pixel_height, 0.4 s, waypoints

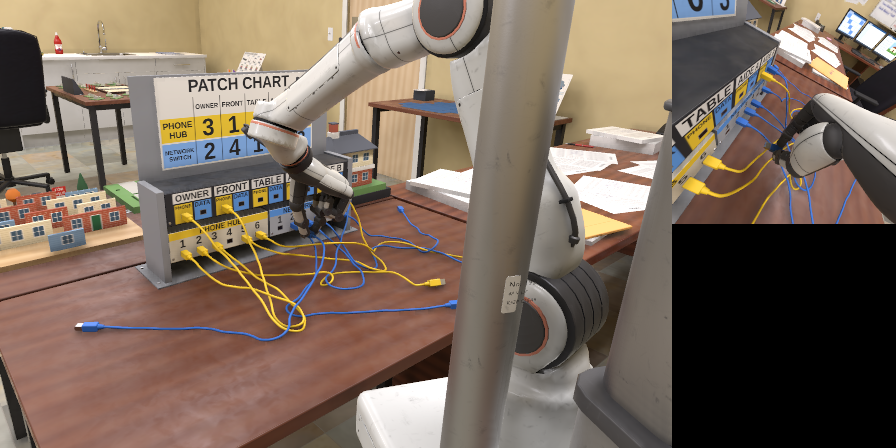R -44 411 1053, -12 98 15, 77 0 64, 0, tips 23 52 175, 25 80 177, 10 64 89, -14 61 79, -31 59 72. Base. Camera 508, 1 36 93, 100 -2 0

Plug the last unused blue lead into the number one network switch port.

R297228081504507503500t505524491i503476490m500500499r499501499l501500500 B500500500
